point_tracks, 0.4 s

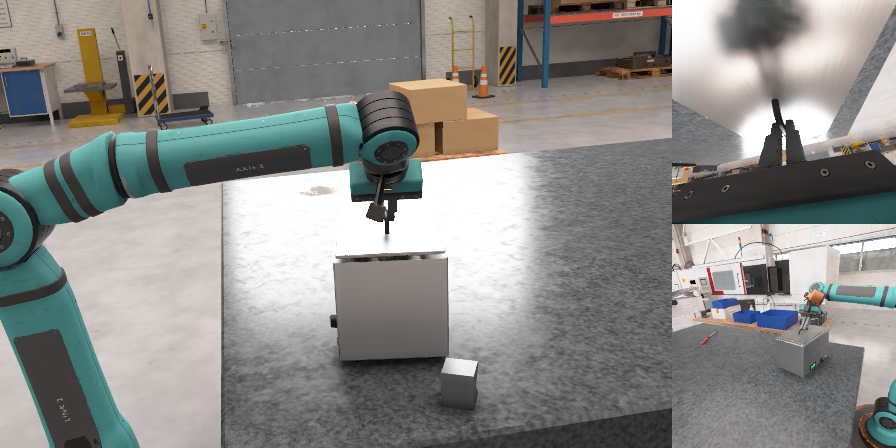R 84 -18 1136, 6 52 85, -100 5 4, 7. Camera 556, -6 -95 -31
0: (384.7, 170.5, 1.034)
1: (392.7, 212.0, 1.135)
2: (376.9, 212.9, 1.136)

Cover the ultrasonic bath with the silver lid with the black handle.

0: (385.0, 175.0, 1.035)
1: (391.1, 216.1, 1.137)
2: (379.3, 216.7, 1.138)
